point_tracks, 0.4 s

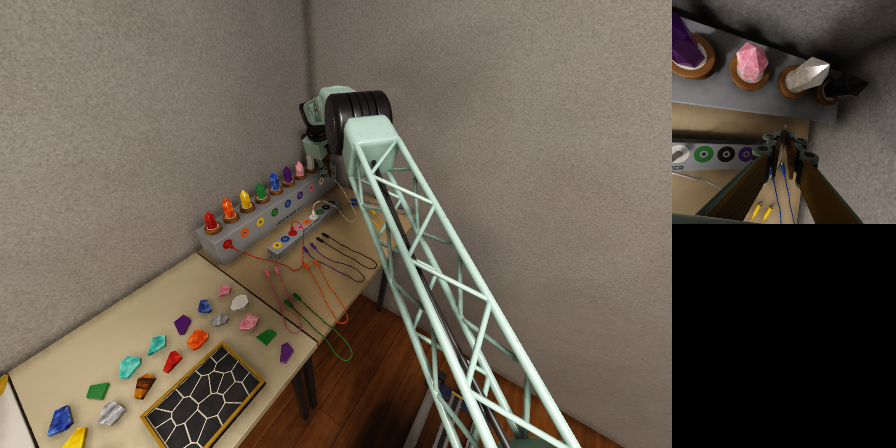R -39 -229 1267, 12 51 85, 56 -75 36, 11. Base. Head -2 40. Camera 775, 0 -77 -64
0: (322.6, 155.1, 1.164)
1: (324.8, 175.9, 1.261)
2: (328.6, 171.4, 1.272)
base: (0.000, 0.000, 0.000)
head: (-0.036, 0.697)

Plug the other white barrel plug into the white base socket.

0: (322.1, 161.7, 1.187)
1: (324.9, 180.8, 1.286)
2: (327.3, 177.9, 1.293)
